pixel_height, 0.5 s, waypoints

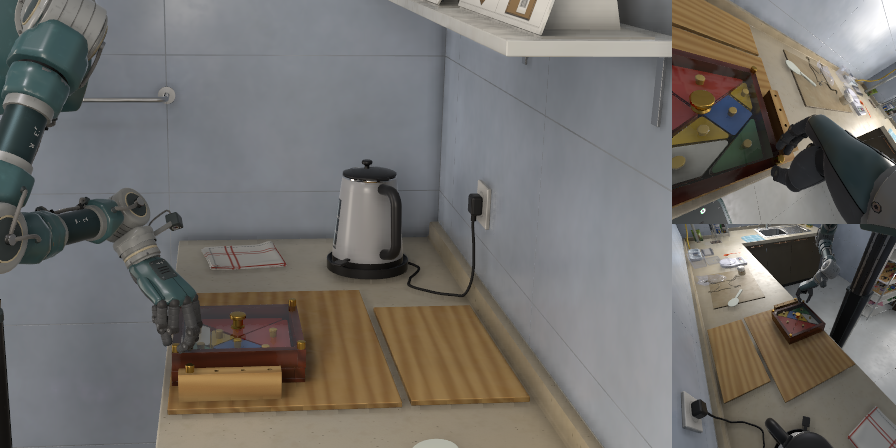R -247 658 1619, 0 100 -3, 80 -2 -60, 24, tips 15 27 125, 23 67 126, 6 66 125, -10 41 64, -22 39 57. Base. Camera 744, 0 27 96, 100 -2 0

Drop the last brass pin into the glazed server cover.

R184337105500500500501t500500500i500500500m500500500r500500501l500500502 B500500500
